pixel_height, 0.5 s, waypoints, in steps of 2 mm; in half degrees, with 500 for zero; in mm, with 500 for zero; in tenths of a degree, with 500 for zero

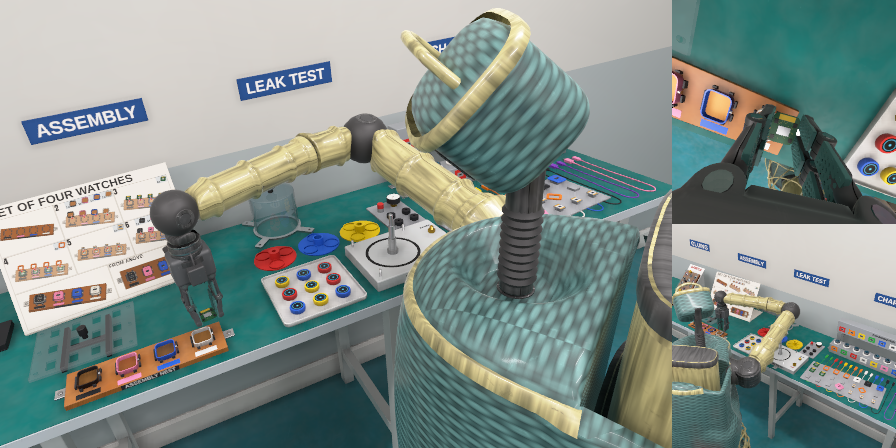R -342 610 785, 0 100 1, 86 -1 51, 33. Base. Camera 1459, -5 49 87, 99 11 0

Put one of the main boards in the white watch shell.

R199324414500515500497 B500500500
